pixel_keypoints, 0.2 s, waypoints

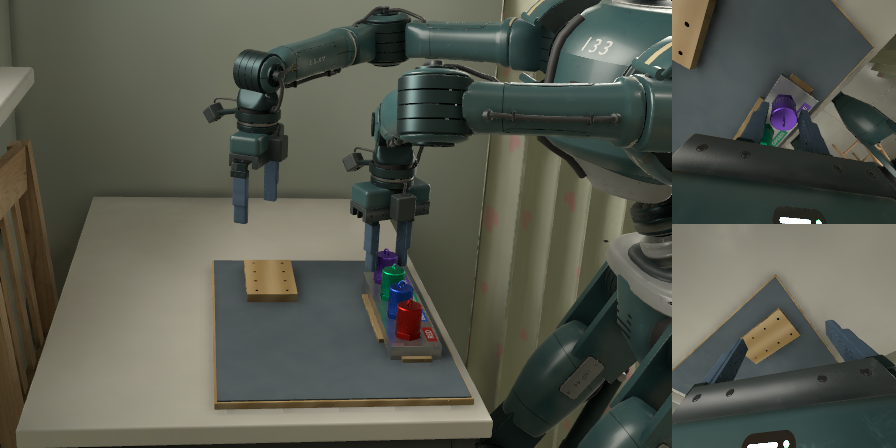R -125 -31 1580, -5 94 34, 31 -31 90, 110. L 76 54 1527, -5 94 34, 88 -12 47, 41. Base. Camera 622, 5 -94 -33

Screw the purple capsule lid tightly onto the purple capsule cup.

L555423496567532497533541496
